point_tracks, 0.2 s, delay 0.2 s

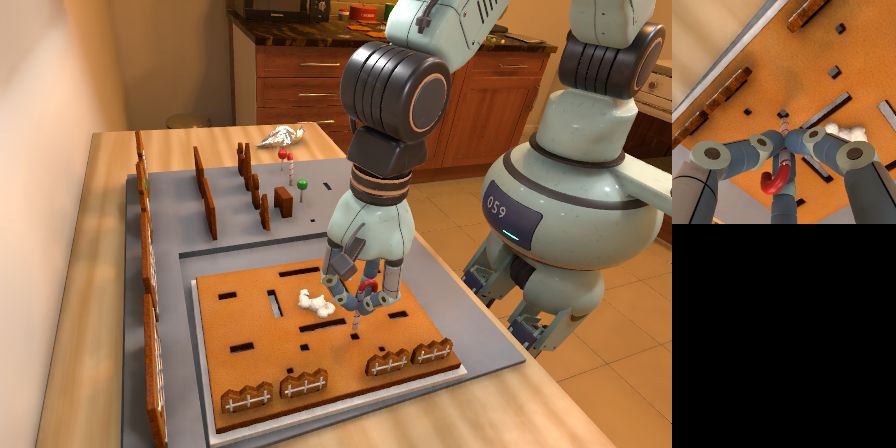R 29 92 507, -9 83 54, -61 -48 63, 3, tips 0 -9 146, 8 5 146, -9 5 146. Base. Camera 447, 10 -83 -55
0: (373.1, 215.3, 0.442)
1: (365.5, 304.5, 0.500)
2: (353.0, 293.1, 0.515)
3: (0.000, -0.009, 0.146)
4: (0.008, 0.005, 0.146)
5: (-0.009, 0.005, 0.146)
base: (0.000, 0.000, 0.000)

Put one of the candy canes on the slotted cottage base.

0: (373.0, 224.5, 0.444)
1: (364.1, 309.8, 0.505)
2: (354.1, 299.5, 0.518)
3: (0.000, -0.003, 0.143)
4: (0.002, 0.001, 0.142)
5: (-0.001, 0.001, 0.142)
